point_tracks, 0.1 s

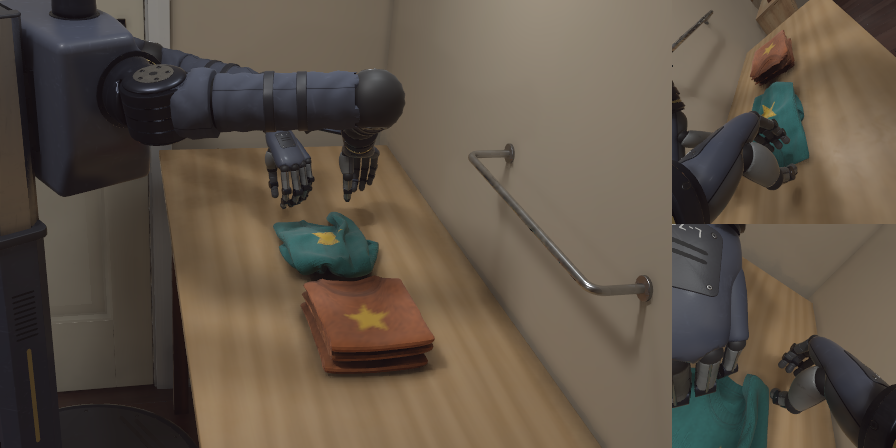R 25 -71 1852, -7 89 46, 8 -45 89, 33, tips 15 23 124, 21 71 125, 4 71 125, -12 71 122, -27 73 109. L -113 -55 1826, -7 89 46, -52 -43 74, 33, tips 15 -23 124, 21 -71 125, 4 -71 125, -13 -71 122, -28 -73 109. Camera 864, 7 -89 -46
0: (351.9, 135.2, 1.797)
1: (346.3, 194.3, 1.828)
2: (348.1, 183.6, 1.875)
3: (0.015, 0.023, 0.124)
4: (0.021, 0.071, 0.125)
5: (0.004, 0.071, 0.125)
6: (-0.012, 0.071, 0.122)
7: (-0.027, 0.073, 0.109)
10: (282.3, 141.7, 1.771)
11: (273.7, 190.8, 1.846)
12: (285.9, 201.2, 1.807)
13: (0.015, -0.023, 0.124)
14: (0.021, -0.071, 0.125)
15: (0.004, -0.071, 0.125)
16: (-0.013, -0.071, 0.122)
17: (-0.028, -0.073, 0.109)

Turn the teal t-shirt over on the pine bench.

0: (351.9, 135.3, 1.796)
1: (346.3, 194.4, 1.828)
2: (348.2, 183.7, 1.875)
4: (0.021, 0.070, 0.126)
5: (0.004, 0.070, 0.125)
6: (-0.013, 0.071, 0.122)
10: (282.3, 143.2, 1.773)
11: (273.7, 192.2, 1.847)
12: (285.9, 202.6, 1.808)
15: (0.004, -0.070, 0.125)
16: (-0.012, -0.071, 0.122)
